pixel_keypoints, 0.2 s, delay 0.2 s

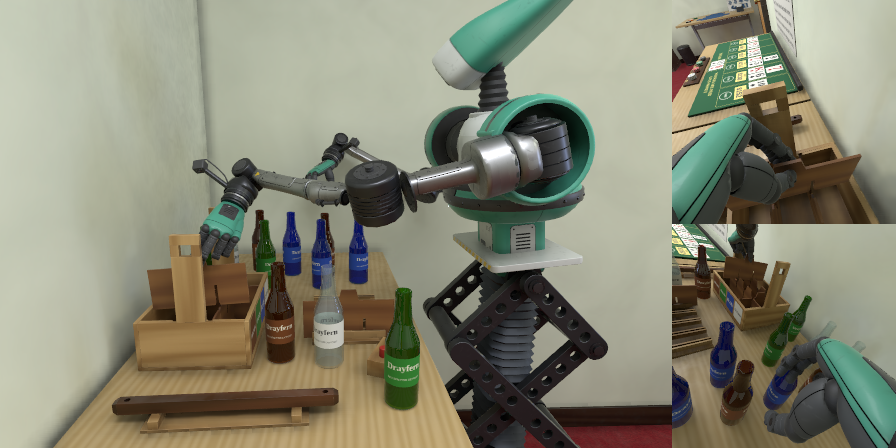R -42 -81 1411, 10 99 -10, -79 2 -61, 42, tips 15 18 124, 24 75 125, 6 75 125, -10 41 66, -22 39 60. L -281 77 889, -45 89 9, -12 -17 98, 0, tips 15 -39 124, 23 -52 125, 6 -54 124, -10 -43 56, -22 -42 51. Base. Camera 1238, -1 -98 -21

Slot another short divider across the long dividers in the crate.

R482407500495461502477461498t500500500i500500500m500500500r500500500l501500500 L389487504364562506361566500t503486495i499508497m499506497r500500500l501501501 B500500500
